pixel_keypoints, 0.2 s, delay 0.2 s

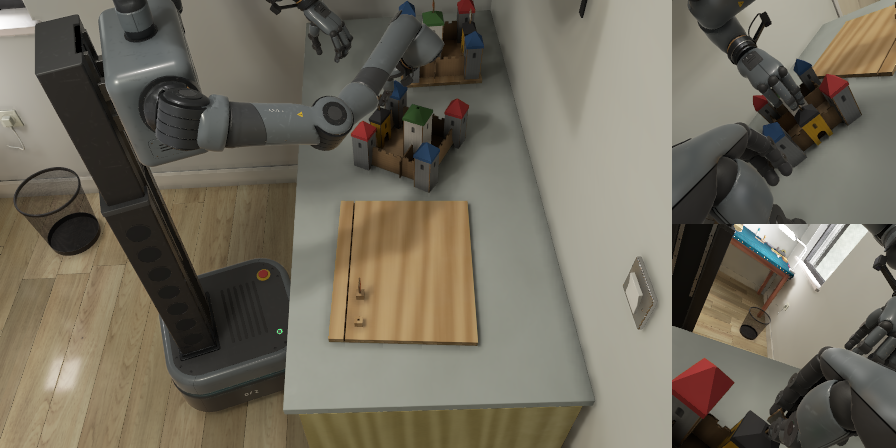R 112 -324 1659, 2 61 79, -89 -36 30, 0, tips 16 38 124, 24 55 125, 6 54 125, -13 42 58. L -20 -469 1740, 9 63 77, -85 -35 38, 45, tips 17 -16 123, 26 -78 124, 6 -78 124, -15 -78 121. Base. Camera 1232, -8 -63 -77

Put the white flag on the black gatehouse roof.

R543261502t500501500i500500500m500500500r500499500 L487186500481240501503249499t500500500i500500500m500500500r500499500 B500500500
